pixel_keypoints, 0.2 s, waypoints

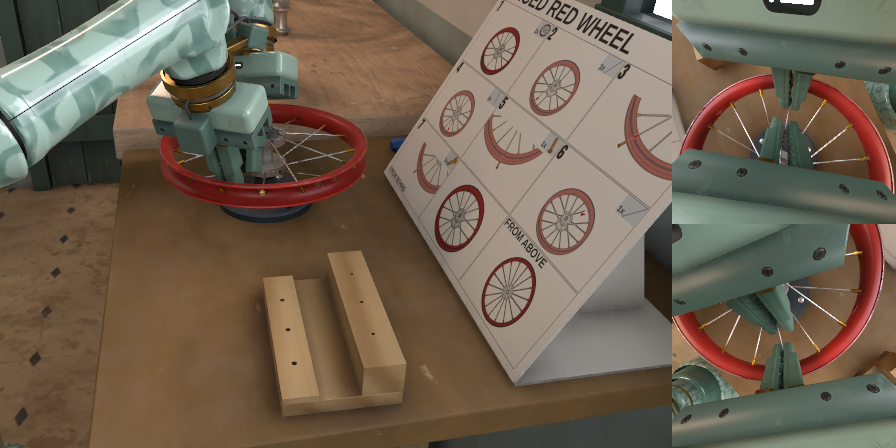R -118 -51 741, 8 65 75, 95 18 -26, 2. L -104 -71 772, -1 100 7, -93 -4 37, 10. Base. Camera 406, 3 -86 -50

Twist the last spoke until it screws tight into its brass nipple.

R368302497385430497400434499 L473283486397393485418418508 B500500500
